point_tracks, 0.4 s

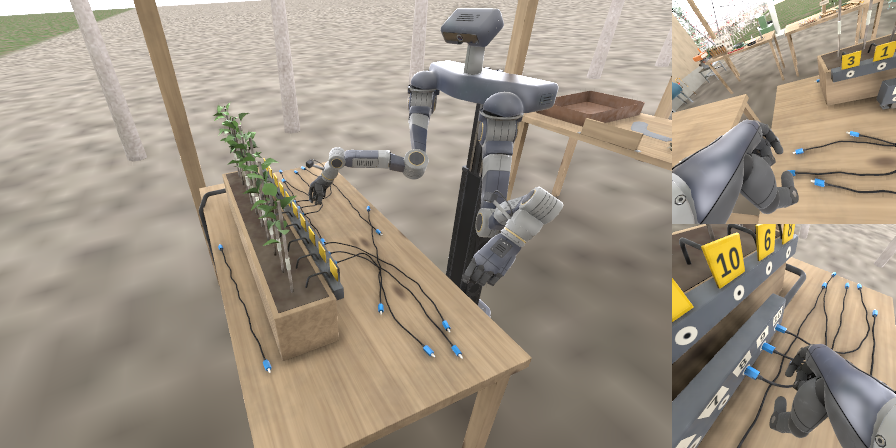R -94 -82 1530, -17 97 16, -45 -22 86, 18, tips 16 24 107, 17 71 108, 7 44 71, -10 41 63, -21 40 57. L 349 136 923, -16 69 71, 73 -40 55, 16, tips 17 -25 107, 17 -68 107, 7 -44 74, -10 -40 66, -21 -39 59. Base. Camera 854, -5 -84 -55
0: (317.5, 175.9, 1.511)
1: (314.8, 204.7, 1.514)
2: (311.2, 203.1, 1.547)
3: (0.016, 0.024, 0.107)
4: (0.017, 0.071, 0.108)
5: (0.007, 0.044, 0.071)
6: (-0.010, 0.041, 0.063)
7: (-0.021, 0.040, 0.057)
10: (492.7, 245.7, 0.839)
11: (474.2, 272.5, 0.933)
12: (467.0, 279.2, 0.913)
13: (0.017, -0.025, 0.107)
14: (0.017, -0.068, 0.107)
15: (0.007, -0.044, 0.074)
16: (-0.010, -0.040, 0.066)
17: (-0.021, -0.039, 0.059)
base: (0.000, 0.000, 0.000)

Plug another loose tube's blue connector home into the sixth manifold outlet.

0: (323.4, 180.1, 1.469)
1: (322.8, 209.8, 1.476)
2: (316.4, 208.0, 1.504)
3: (0.016, 0.022, 0.107)
4: (0.016, 0.072, 0.108)
5: (0.007, 0.044, 0.074)
6: (-0.010, 0.040, 0.066)
7: (-0.021, 0.039, 0.059)
10: (492.1, 246.1, 0.839)
11: (473.8, 272.8, 0.934)
12: (466.5, 279.5, 0.914)
13: (0.017, -0.026, 0.107)
16: (-0.010, -0.041, 0.065)
